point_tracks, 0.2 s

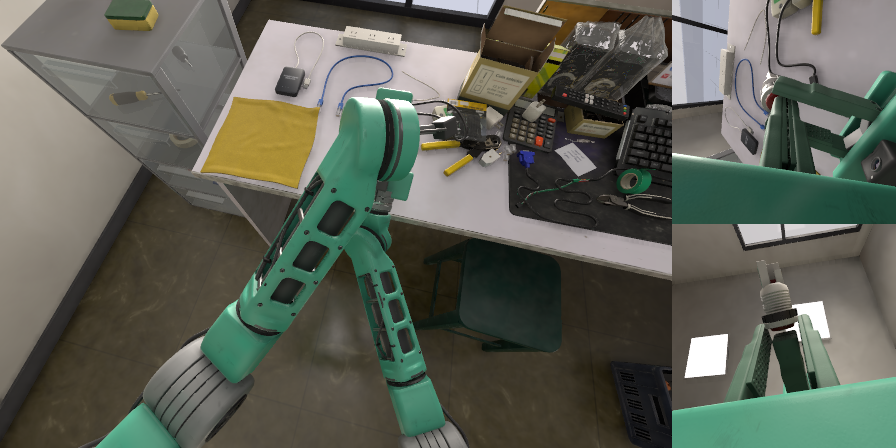R 109 -191 485, 19 -95 -25, -95 -24 20, 31. L 108 -181 495, 28 -39 88, -15 89 44, 0. Base. Camera 549, 0 -36 -93
0: (379.5, 183.2, 0.515)
1: (408.7, 120.8, 0.480)
2: (381.1, 116.2, 0.490)
10: (386.0, 131.5, 0.389)
11: (391.6, 131.9, 0.499)
12: (394.2, 120.6, 0.490)
base: (0.000, 0.000, 0.000)

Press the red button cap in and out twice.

0: (379.4, 183.5, 0.515)
1: (400.2, 119.7, 0.483)
2: (389.3, 117.9, 0.487)
10: (385.6, 132.6, 0.387)
11: (391.3, 132.8, 0.497)
12: (394.0, 121.5, 0.488)
